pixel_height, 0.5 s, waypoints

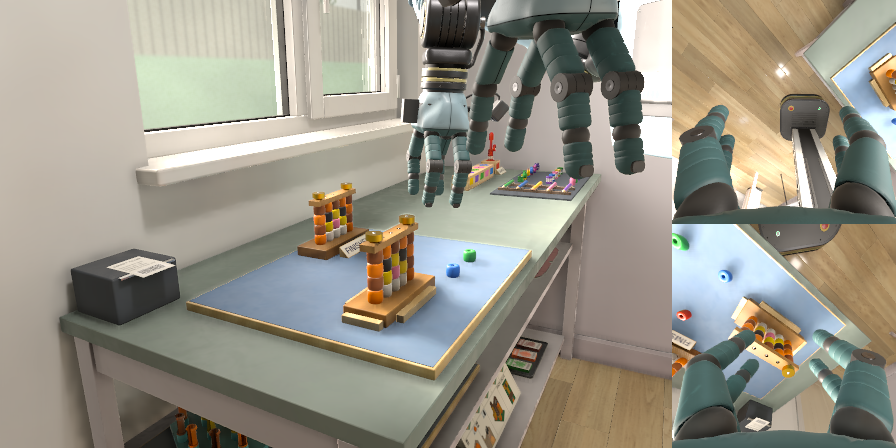R 131 145 701, -8 100 -1, 11 0 -99, 59, tips 19 -38 131, 19 38 131, -19 37 131, -19 -37 131. L 152 48 387, 0 100 0, -23 0 97, 112, tips 19 66 131, 19 -66 131, -19 -66 131, -19 66 131. Base. Camera 337, -1 26 97, 100 4 0

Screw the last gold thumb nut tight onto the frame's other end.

R447182199500526501501t500500500i500500500m500500500r500500500 L543144289500500500500
